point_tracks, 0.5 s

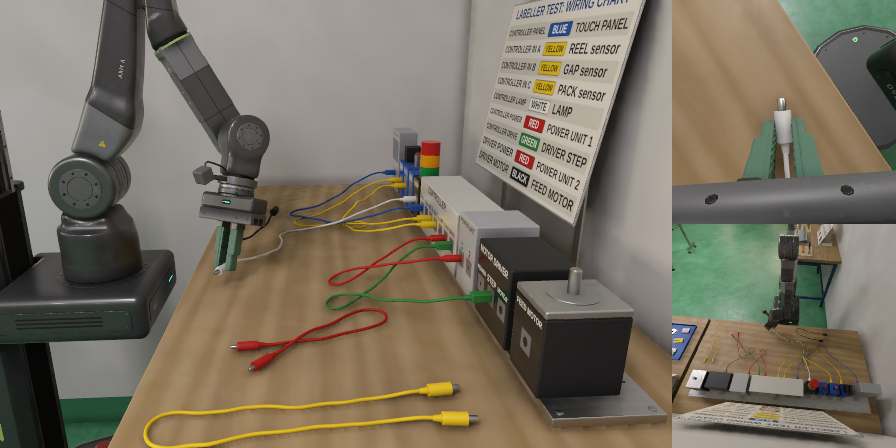R -195 69 960, -15 99 -1, -90 -13 42, 13. Base. Camera 1242, -1 -95 -30
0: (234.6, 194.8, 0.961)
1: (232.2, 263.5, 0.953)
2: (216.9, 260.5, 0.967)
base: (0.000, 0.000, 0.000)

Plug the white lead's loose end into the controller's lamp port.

0: (259.8, 140.9, 0.952)
1: (268.8, 209.0, 0.950)
2: (256.9, 209.5, 0.948)
